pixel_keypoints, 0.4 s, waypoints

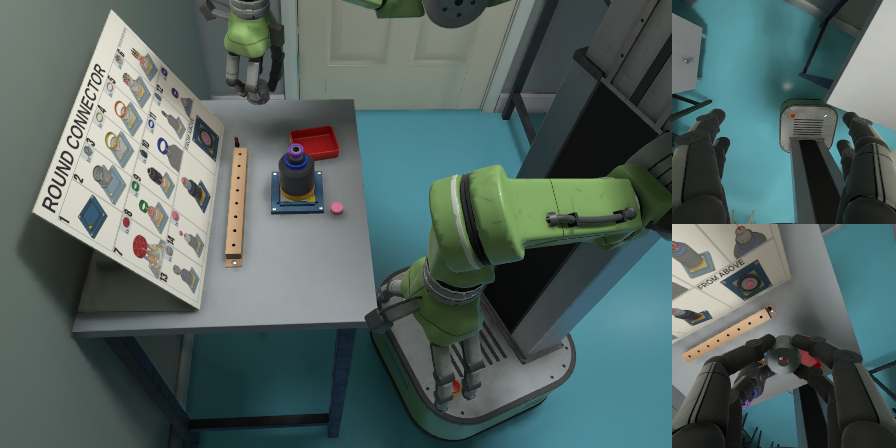R -136 -237 902, -5 58 81, 39 -74 55, 16, tips 19 -16 146, 18 16 146, -18 17 145, -18 -18 146. L 109 143 636, -4 58 81, -40 -75 52, 126, tips 18 74 147, 18 -74 147, -18 -74 147, -18 74 147. Base. Camera 749, 4 -58 -81

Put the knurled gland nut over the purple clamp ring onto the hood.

R447248427451348439449334431t499515494i500478491m500479491r500522490 L607602500560598500616753500 B500500500
